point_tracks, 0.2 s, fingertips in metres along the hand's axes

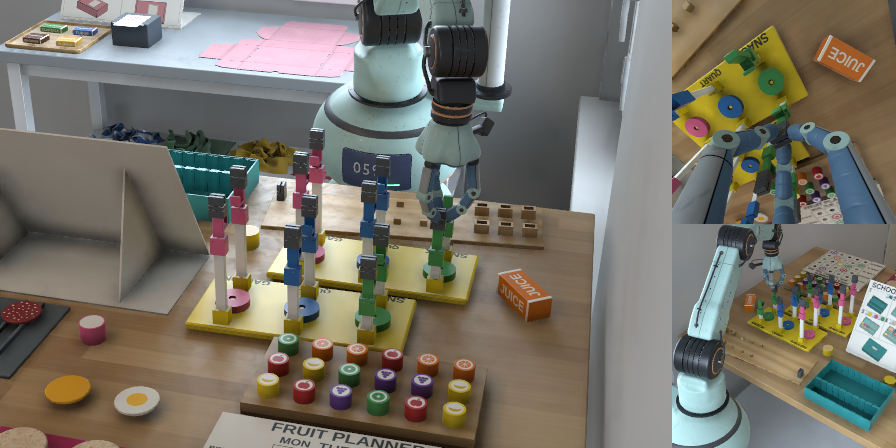R 161 -21 1572, -4 89 46, 27 45 -85, 13, tips 0 -16 145, 11 6 145, -13 7 146. Base. Camera 862, 1 -89 -46
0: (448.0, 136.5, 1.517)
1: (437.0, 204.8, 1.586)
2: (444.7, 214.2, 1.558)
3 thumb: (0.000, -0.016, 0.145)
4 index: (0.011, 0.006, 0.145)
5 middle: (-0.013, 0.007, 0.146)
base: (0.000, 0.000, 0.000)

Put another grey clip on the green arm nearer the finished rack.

0: (447.9, 137.8, 1.518)
1: (438.4, 207.8, 1.581)
2: (443.1, 213.5, 1.564)
3 thumb: (0.000, -0.008, 0.142)
4 index: (0.003, 0.001, 0.140)
5 middle: (-0.003, 0.000, 0.140)
